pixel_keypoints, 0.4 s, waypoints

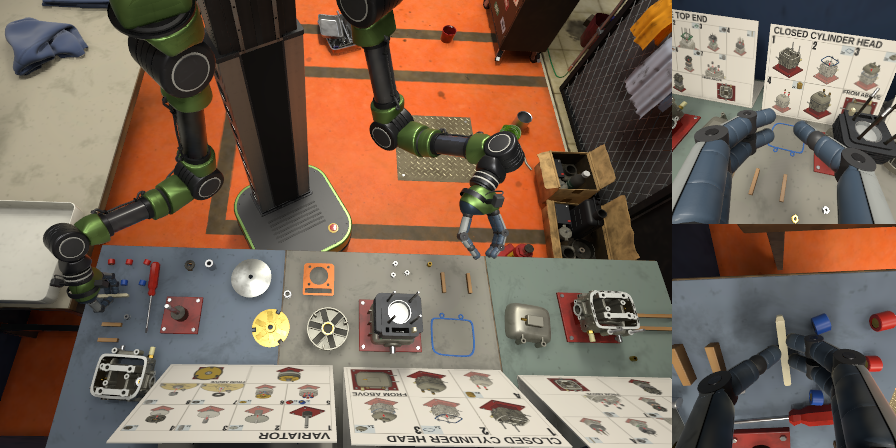R -616 194 1045, -4 39 92, -4 -92 39, 5, tips 0 -11 144, 12 10 146, -12 11 146. L 341 64 884, 10 100 1, -99 10 -8, 18, tips 0 18 146, 12 -17 147, -12 -17 146. Base. Camera 1080, 4 -41 -91

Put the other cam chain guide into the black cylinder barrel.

R242582463268604468269594465t500503499i500497499m500497499 L641462500639541500653538500t500500500i500500500m500500500 B500500500
